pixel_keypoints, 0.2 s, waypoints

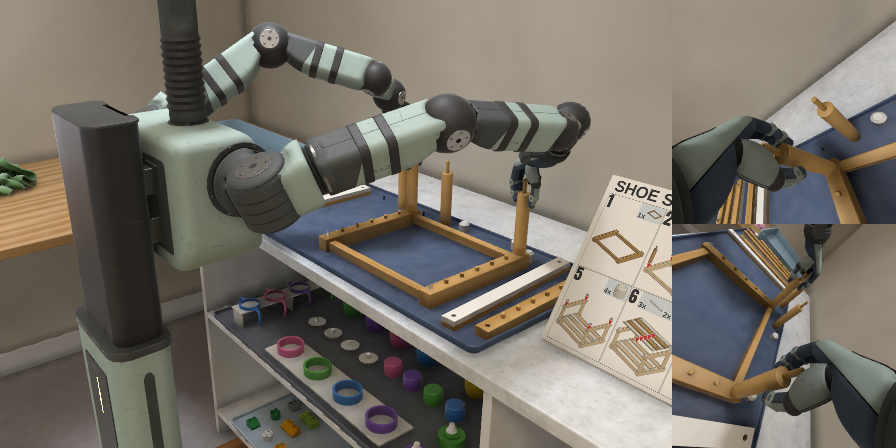R 375 -49 1364, 2 93 37, -30 -35 89, 29, tips 13 18 104, 20 60 105, 5 60 105, -8 33 55. L 179 -143 1603, 2 92 38, -52 34 -78, 29, tips 13 -19 105, 20 -61 106, 5 -61 106, -8 -33 55. Base. Camera 634, -2 -93 -38

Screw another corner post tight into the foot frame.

R692375501693467503681458497t500505500i500495500m500495500r500500500 L576332500571411503579404498t500495500i500506500m500506500r500500500 B500500500
